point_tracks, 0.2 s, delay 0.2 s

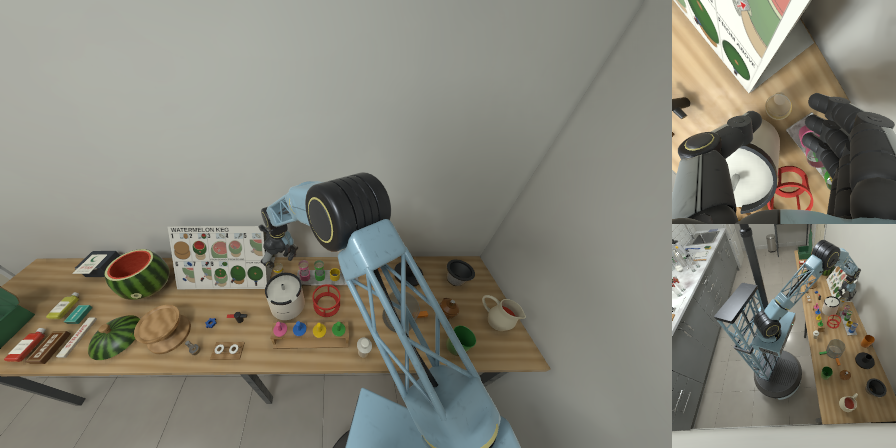R -253 153 999, -16 65 74, 63 -52 59, 58, tips 0 -42 175, 30 39 178, 0 39 178, -30 39 178. Base. Head 22 41. Camera 933, 0 -75 -66
0: (276.9, 241.4, 0.910)
1: (270.9, 262.9, 0.976)
2: (284.5, 252.3, 1.022)
3: (0.000, -0.042, 0.175)
4: (0.030, 0.039, 0.178)
5: (0.000, 0.039, 0.178)
6: (-0.030, 0.039, 0.178)
base: (0.000, 0.000, 0.000)
head: (0.382, 0.721)

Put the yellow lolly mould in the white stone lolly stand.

0: (274.0, 244.9, 0.921)
1: (268.3, 265.9, 0.988)
2: (281.9, 255.2, 1.033)
6: (-0.030, 0.038, 0.178)
